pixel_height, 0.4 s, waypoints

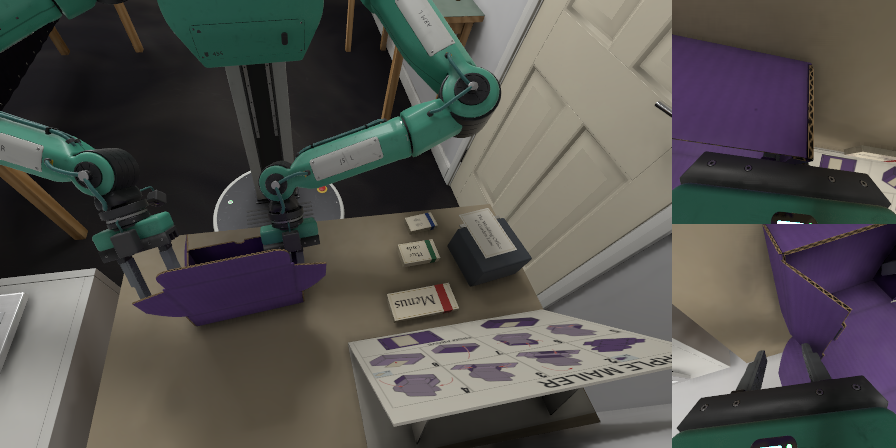R -281 555 230, 31 72 -62, 95 -18 26, 52. L -52 646 291, 17 75 -63, 97 0 25, 9. Base. Camera 670, 4 83 55, 100 -4 0

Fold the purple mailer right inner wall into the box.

R189288084495500520501 L297281010497500499498 B500500499
